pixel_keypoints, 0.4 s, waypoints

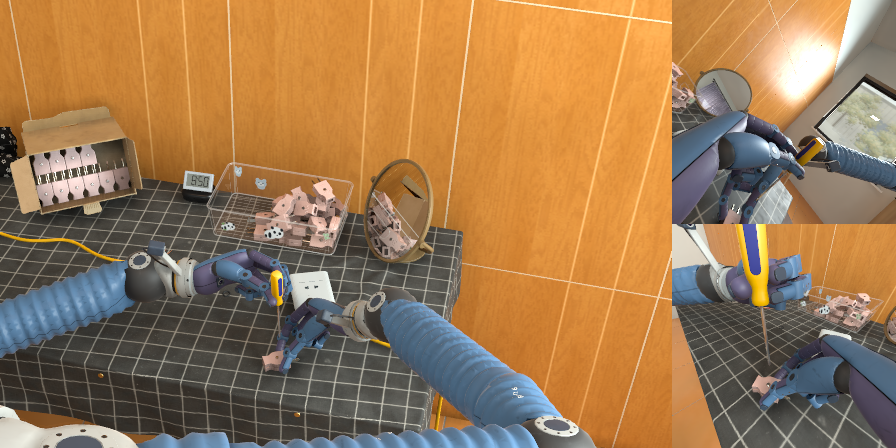R -85 219 1787, -64 69 34, -26 -61 74, 15, tips 17 19 145, 15 61 142, 7 37 67, -9 32 59. L -97 112 1698, 72 42 -56, -69 52 -49, 10, tips 16 -28 144, 22 -54 143, 7 -52 142, -9 -29 61. Camera 1936, 3 -77 -64

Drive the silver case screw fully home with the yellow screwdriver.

R494625500450702503447690497t498510500i501491497m500500499r500500500 L376567487434608499441595497t502474497i498516493m498510496r500500500
